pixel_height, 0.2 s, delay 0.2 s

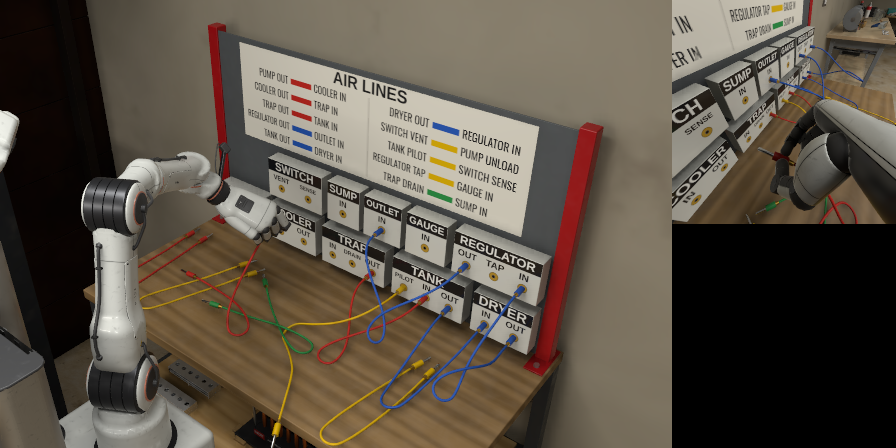R -169 1030 1631, 18 83 53, 89 9 -45, 0, tips 25 51 155, 26 79 156, 9 64 89, -14 62 79, -31 60 72. Base. Camera 1251, 0 53 85, 100 0 0

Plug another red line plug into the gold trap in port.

R294257128487519499500t502514493i503486492m500500500r499500500l500500500 B500500500
